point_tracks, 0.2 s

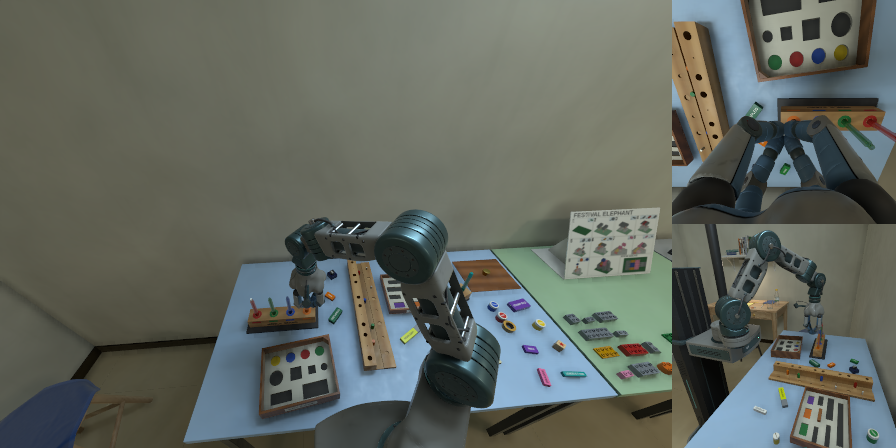R -83 251 731, 0 79 61, -76 -39 52, 2, tips 0 -10 157, 11 0 157, 0 11 158, -10 0 158. Base. Camera 1570, 0 -79 -61
0: (306.7, 276.2, 0.658)
1: (312.0, 301.9, 0.726)
2: (307.3, 298.1, 0.737)
3: (0.000, -0.010, 0.157)
4: (0.011, 0.000, 0.157)
5: (0.000, 0.011, 0.158)
6: (-0.010, 0.000, 0.158)
base: (0.000, 0.000, 0.000)

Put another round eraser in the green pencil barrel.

0: (288.8, 269.8, 0.654)
1: (295.5, 296.1, 0.722)
2: (291.4, 292.6, 0.733)
3: (0.000, -0.005, 0.155)
4: (0.004, 0.000, 0.153)
5: (0.000, 0.000, 0.153)
6: (-0.002, 0.000, 0.153)
